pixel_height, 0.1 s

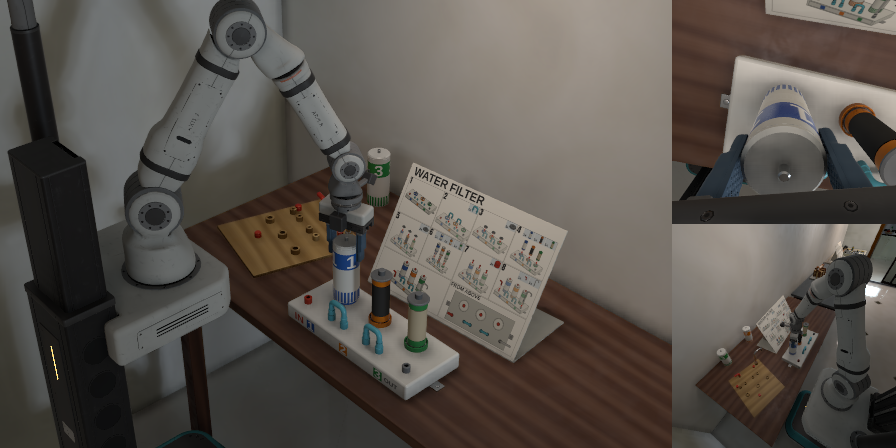R 17 1206 1785, 0 100 1, 86 0 -51, 59. Base. Camera 1375, 0 54 84, 100 0 0

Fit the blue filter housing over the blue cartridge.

R346250169499549502490 B500500500
